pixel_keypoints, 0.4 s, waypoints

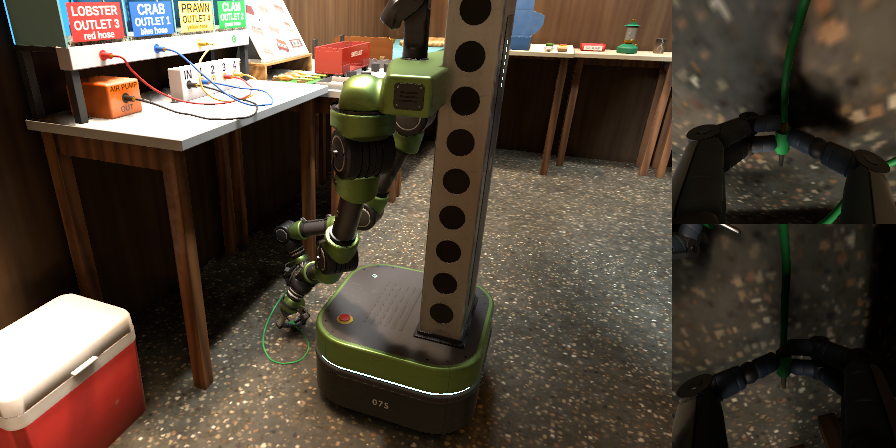R -151 251 1930, -12 89 44, -88 -30 38, 6, tips 0 -12 125, 12 10 130, -12 11 130. L -153 376 1809, 0 81 59, -82 34 -46, 6, tips 0 12 125, 12 -10 130, -12 -13 130. Base. Camera 1108, 1 -91 -42

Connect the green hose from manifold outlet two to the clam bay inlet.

R469546510467585512464584508t500513492i500487492m500486492 L456595483455632486459628483t500485491i500514492m500513493 B500500500
